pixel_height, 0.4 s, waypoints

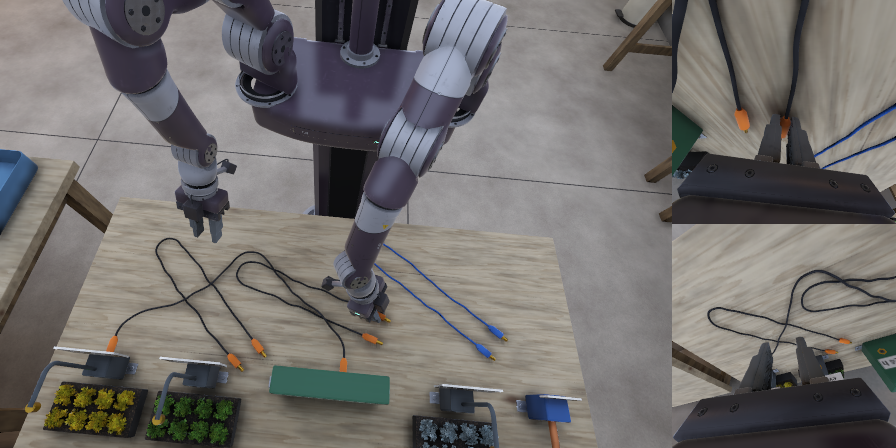R -262 734 345, -10 94 -33, 95 0 -30, 34. L 135 868 196, 34 92 -18, 47 0 88, 14. Base. Camera 891, 4 89 45, 100 -4 0

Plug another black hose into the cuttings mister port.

R207231157 L385315065500548501486 B500500500
